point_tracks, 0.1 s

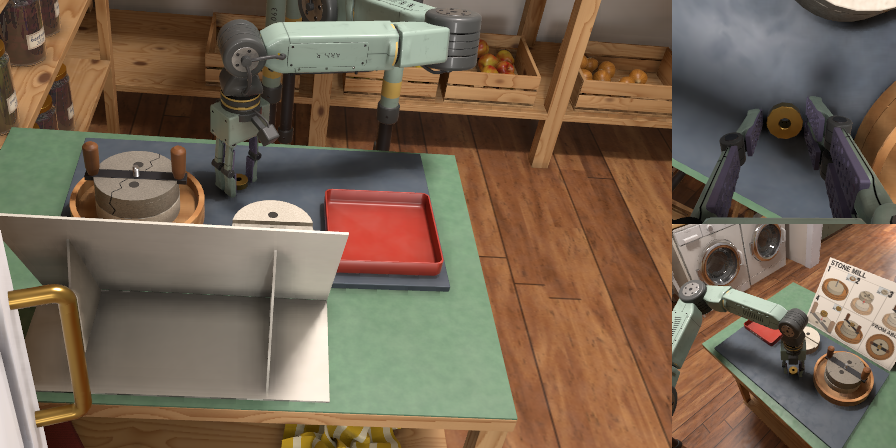R -167 -81 1411, -9 76 64, -73 39 -57, 42. Camera 886, 10 -76 -64
0: (239.2, 116.9, 1.335)
1: (251.9, 169.6, 1.429)
2: (223.3, 182.4, 1.394)

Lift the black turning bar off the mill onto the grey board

0: (239.0, 116.9, 1.335)
1: (252.7, 169.1, 1.430)
2: (222.2, 182.8, 1.393)
